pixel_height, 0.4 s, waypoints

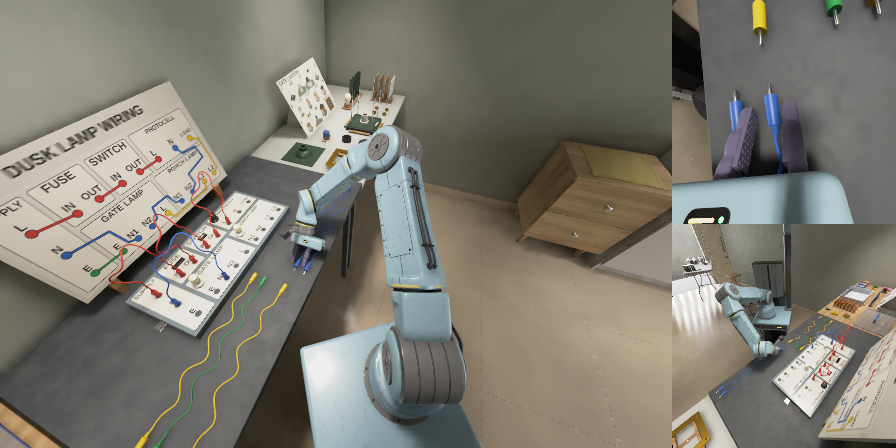R -131 664 414, -27 66 -70, -93 0 36, 27. Base. Camera 678, 0 76 65, 100 0 0

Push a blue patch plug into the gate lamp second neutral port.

R295258014500501500490 B500500500
